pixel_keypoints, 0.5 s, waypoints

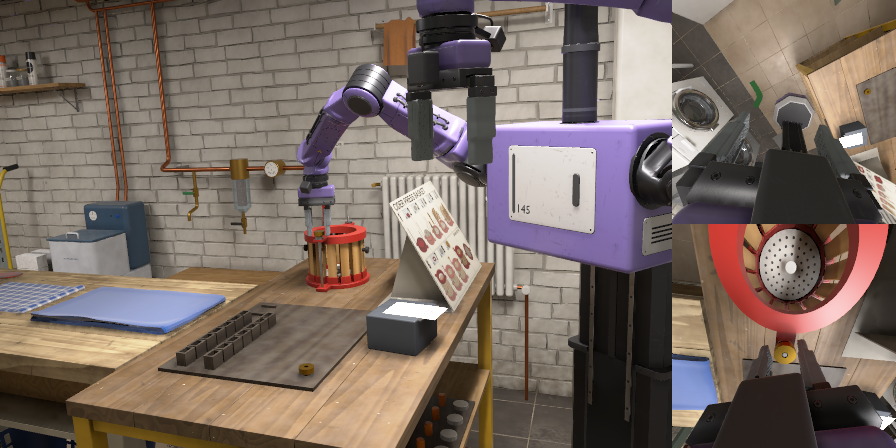R -47 19 1648, 5 98 19, 100 -3 -9, 38. L 134 -85 718, 6 98 19, -49 -13 86, 94. Base. Camera 494, -6 -98 -19

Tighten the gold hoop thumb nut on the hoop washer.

R479444500477512483486505517 L609235500 B500500500
